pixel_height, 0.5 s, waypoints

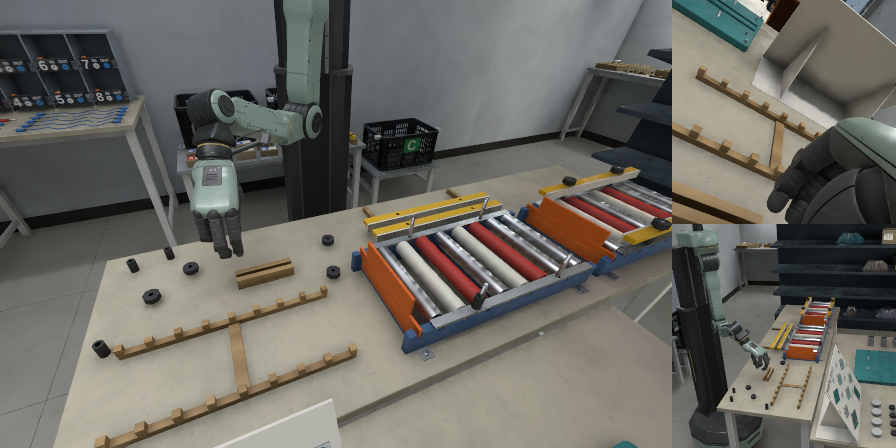R -199 395 471, 1 100 -5, 14 -5 -99, 27, tips 19 33 149, 30 79 150, 8 79 149, -13 48 80. Base. Camera 487, 1 59 81, 100 -2 0

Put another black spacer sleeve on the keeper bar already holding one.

R162239053501500501499t500500500i500500500m500500500r500500500 B500500500
